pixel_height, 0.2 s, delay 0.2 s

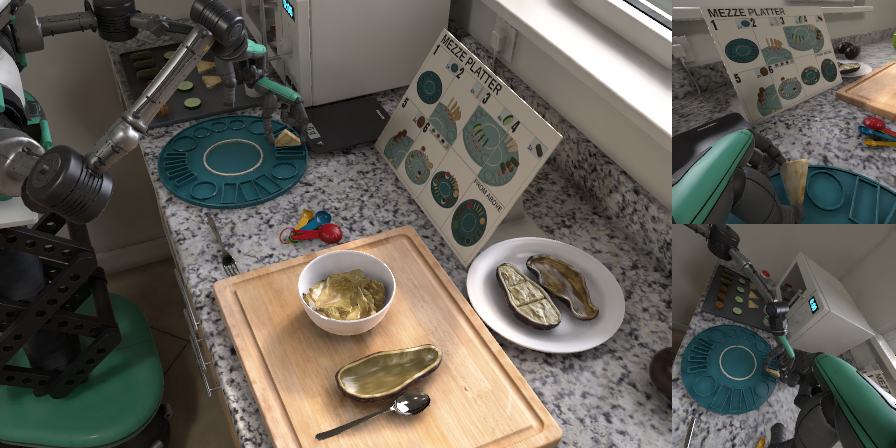R -179 683 1087, 0 100 0, 12 0 99, 29, tips 16 16 107, 16 78 108, 6 43 75, -10 41 66, -21 39 59. L -109 916 1285, 5 83 -55, -100 5 -2, 34, tips 15 -14 125, 15 -80 125, 6 -45 63, -10 -43 56, -22 -42 51. Base. Camera 973, 0 67 74, 100 0 0

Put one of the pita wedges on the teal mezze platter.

R235094290500500500499t500501500m500500500r500500499l500500500 L289143039499500505484t501488499i501512499m500500500r500501500l500500500 B500500500
